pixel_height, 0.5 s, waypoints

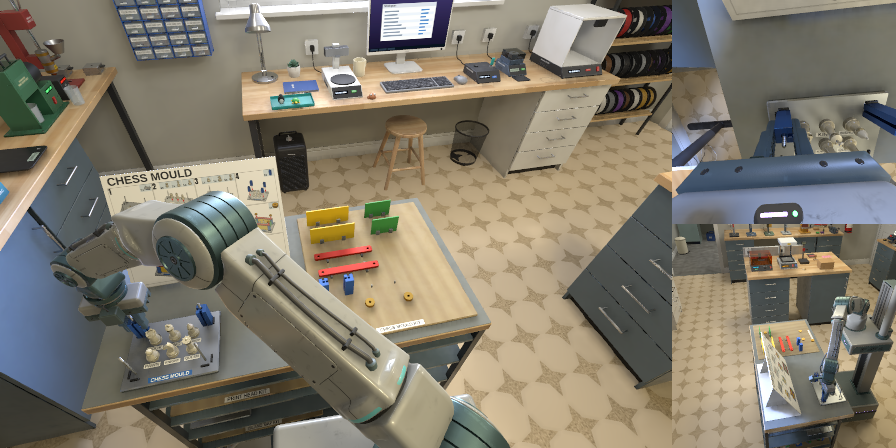R -450 687 366, -1 100 0, 98 1 21, 22. Base. Camera 747, 0 71 71, 100 0 0

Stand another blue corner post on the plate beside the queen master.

R134322067500500500515
